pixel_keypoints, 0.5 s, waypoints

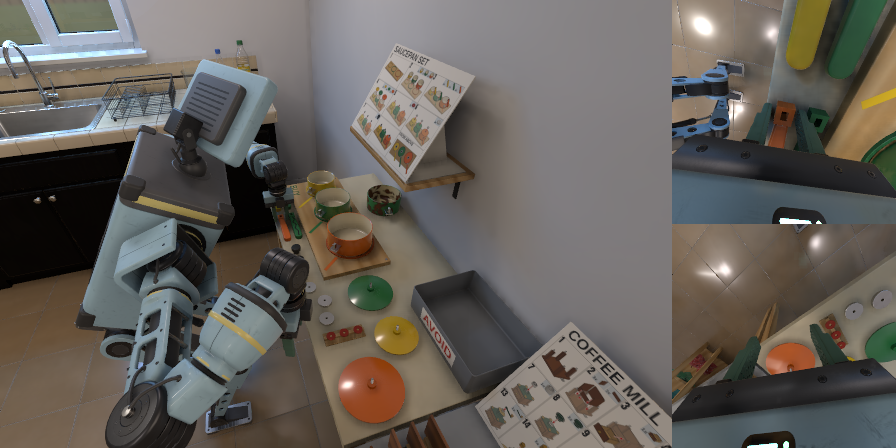R -95 252 775, 1 79 61, 10 -61 79, 70. L -221 -26 1383, 1 79 61, 95 -19 24, 34. Base. Camera 1602, -1 -79 -62

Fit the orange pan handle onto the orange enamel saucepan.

R453613500 L441451499447488497442490503 B500500500
